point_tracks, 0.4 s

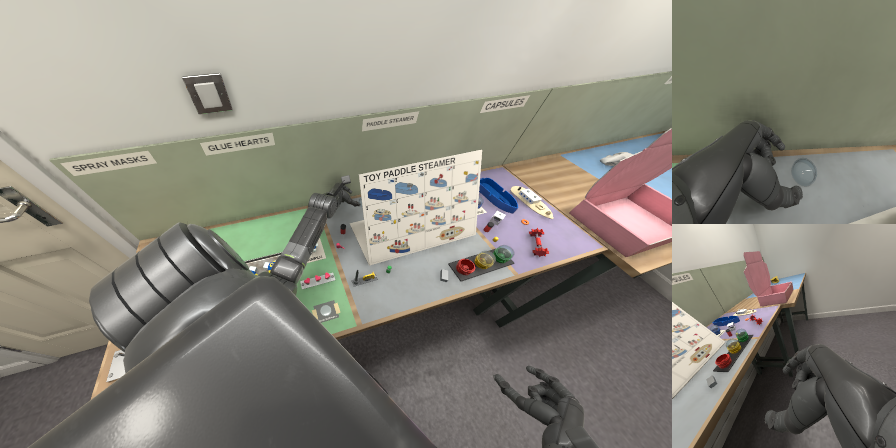R 375 314 471, -16 -16 98, 98 -16 13, 40, tips 15 9 125, 15 84 125, 6 43 75, -10 40 66, -21 39 60. L 68 -103 887, 71 19 67, 37 71 -60, 39, tips 15 -10 124, 15 -83 125, 6 -43 74, -10 -40 66, -22 -39 59. Base. Head 45 50. Camera 671, 0 -64 -77
0: (589.1, 437.8, 0.353)
1: (503.9, 379.0, 0.467)
2: (529.4, 371.8, 0.474)
3: (0.015, 0.009, 0.125)
4: (0.015, 0.084, 0.125)
5: (0.006, 0.043, 0.075)
6: (-0.010, 0.040, 0.066)
7: (-0.021, 0.039, 0.060)
10: (330.0, 187.2, 0.806)
11: (355.6, 201.4, 0.870)
12: (349.3, 191.7, 0.905)
13: (0.015, -0.010, 0.124)
14: (0.015, -0.083, 0.125)
15: (0.006, -0.043, 0.074)
16: (-0.010, -0.040, 0.066)
17: (-0.022, -0.039, 0.059)
base: (0.000, 0.000, 0.000)
head: (0.777, 0.874)

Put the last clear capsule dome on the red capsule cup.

0: (589.2, 437.8, 0.354)
1: (503.9, 379.0, 0.467)
2: (529.6, 371.7, 0.475)
10: (339.7, 189.4, 0.834)
11: (363.8, 202.8, 0.898)
12: (357.3, 193.4, 0.933)
13: (0.015, -0.009, 0.124)
14: (0.015, -0.084, 0.125)
17: (-0.021, -0.040, 0.059)
head: (0.776, 0.874)
